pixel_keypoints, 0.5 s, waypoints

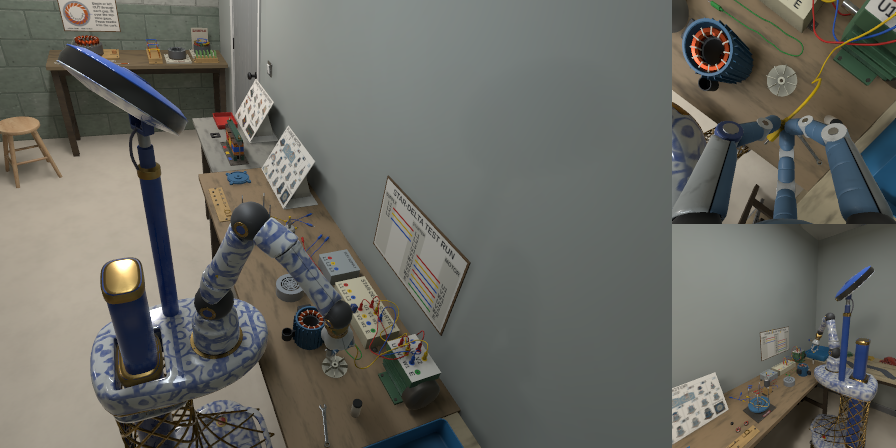R 2 373 1334, -1 56 83, 47 74 -49, 4, tips 0 -13 145, 7 6 142, -4 7 143. Base. Camera 1302, 11 -80 -59

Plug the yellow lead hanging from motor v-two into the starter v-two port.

R508614521516631520523641515t500523486i479486482m520484482 B500500500
